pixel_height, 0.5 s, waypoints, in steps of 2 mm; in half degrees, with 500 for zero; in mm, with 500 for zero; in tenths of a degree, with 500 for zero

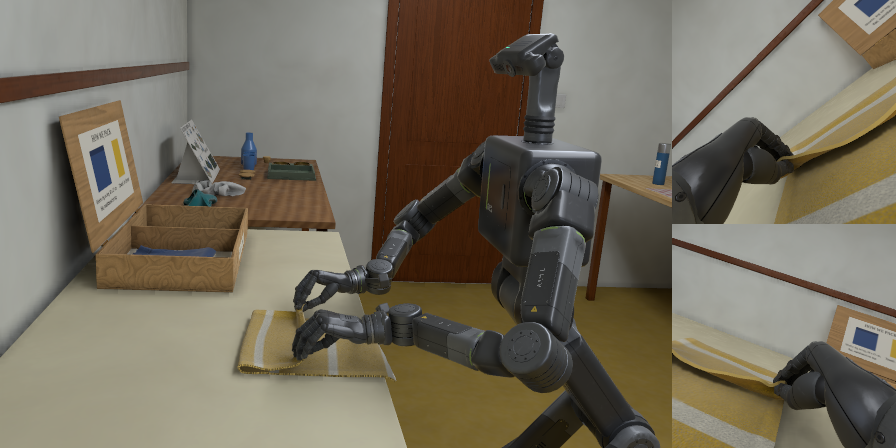R -53 586 1533, -61 65 -45, -71 -70 -5, 0, tips 16 43 124, 23 53 126, 5 49 126, -13 47 122, -28 49 109. L -42 587 1283, -70 71 -7, 71 70 5, 0, tips 14 -41 125, 21 -54 127, 5 -51 126, -13 -47 122, -28 -49 109. Base. Camera 1447, 1 24 97, 100 -5 0

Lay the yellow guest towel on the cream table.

R302306429500500501501t505539475i496473487m500488493r500501500l500500500 L301351429500500501501t507455473i497528486m501514492r500500500l500500500
